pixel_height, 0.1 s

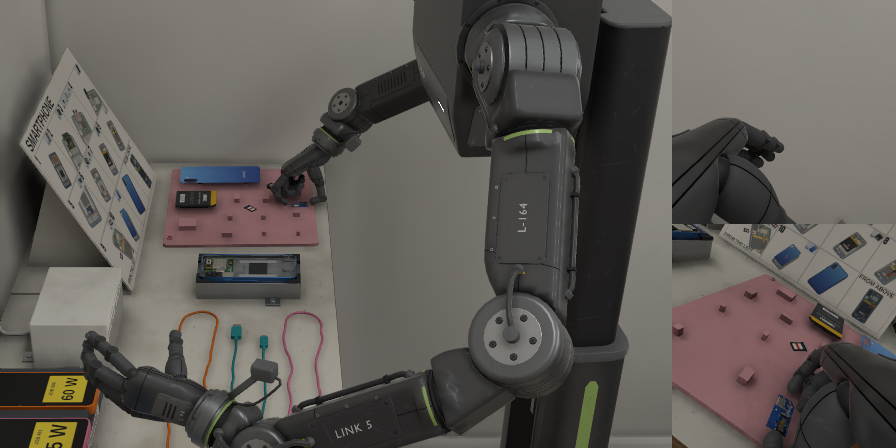R -38 967 1838, 1 97 -24, -99 -2 -12, 24, tips 14 14 90, 13 65 91, 5 36 62, -8 34 56, -18 33 51. L -203 721 1040, -43 -17 89, 86 23 46, 81, tips 13 10 103, 18 -89 104, 3 -89 105, -11 -90 102, -24 -88 86. Base. Camera 971, 1 48 88, 100 -3 0

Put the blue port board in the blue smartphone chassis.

R298206003500500500499t500501500i500500500m500500501r500500500l500500500 L134339249 B500500500
